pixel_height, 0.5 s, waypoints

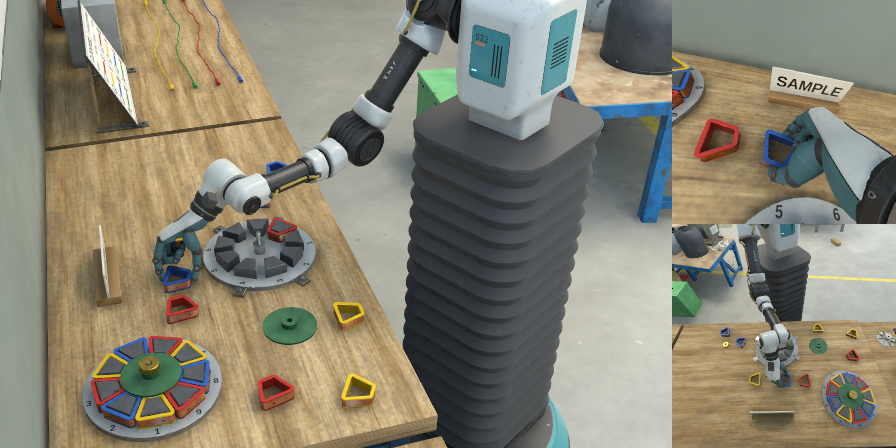R -335 1073 1374, 1 91 -41, -100 0 -2, 33, tips 15 13 124, 15 78 126, 6 43 74, -10 40 66, -21 39 59. Base. Camera 1093, 0 57 82, 100 0 0

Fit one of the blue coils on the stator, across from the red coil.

R182256060500490501483t502529494i504472493m500500495r500500495l501501496 B500500500
